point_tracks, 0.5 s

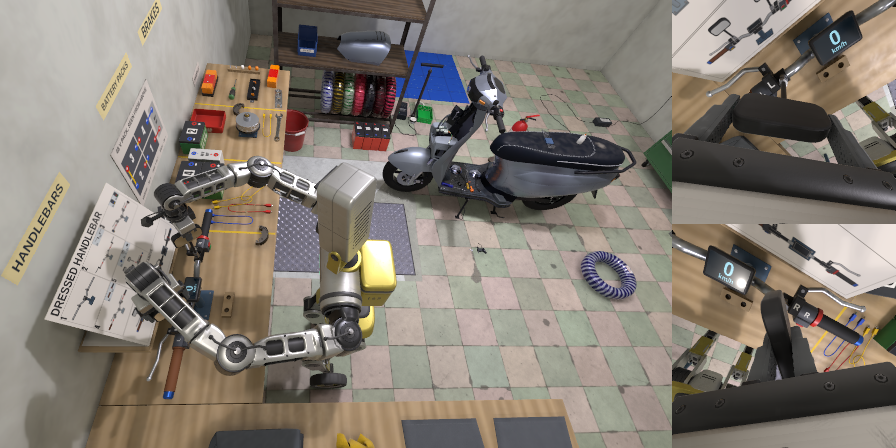R -498 36 1125, -12 54 83, -67 -66 33, 17. L -492 242 991, -12 54 83, 73 -53 44, 99. Base. Camera 1353, 12 -54 -83
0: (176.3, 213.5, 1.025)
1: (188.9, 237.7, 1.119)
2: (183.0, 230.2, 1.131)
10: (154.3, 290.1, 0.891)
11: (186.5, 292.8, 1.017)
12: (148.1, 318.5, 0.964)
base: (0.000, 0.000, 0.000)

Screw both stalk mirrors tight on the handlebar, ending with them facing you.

0: (176.2, 213.4, 1.026)
1: (184.2, 236.2, 1.120)
2: (187.7, 231.6, 1.131)
10: (154.6, 290.0, 0.891)
11: (184.5, 312.2, 0.986)
12: (151.8, 298.0, 0.996)
